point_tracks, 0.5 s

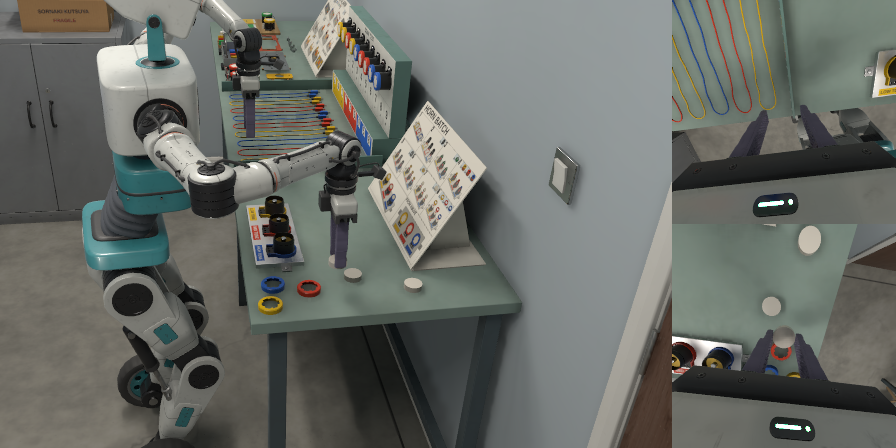R 5 71 1570, -4 87 50, 19 49 -85, 40. L -250 -276 2050, -5 86 50, 19 50 -84, 60. Base. Camera 937, 5 -86 -50
0: (339.1, 207.3, 1.510)
1: (334.4, 247.7, 1.596)
2: (339.8, 262.2, 1.544)
10: (247.9, 88.0, 1.990)
11: (249.7, 133.2, 2.016)
12: (247.2, 122.4, 2.084)
base: (0.000, 0.000, 0.000)

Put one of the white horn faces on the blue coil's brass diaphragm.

0: (300.4, 187.3, 1.583)
1: (297.7, 227.8, 1.665)
2: (300.9, 239.0, 1.622)
